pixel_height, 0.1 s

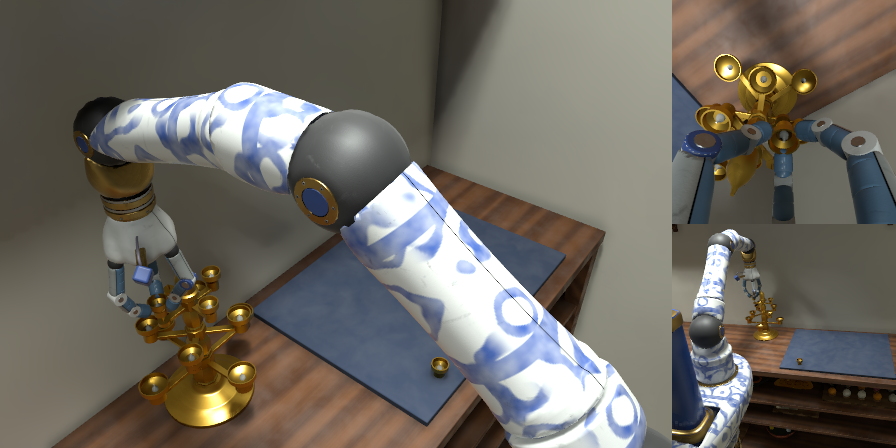R -254 565 598, 0 100 0, -98 0 20, 23, tips 0 -20 146, 18 9 146, -16 8 146. Base. Camera 802, -2 60 80, 100 3 0

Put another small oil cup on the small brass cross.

R157299232501500500485t500507497i491495496m508495496 B500500500
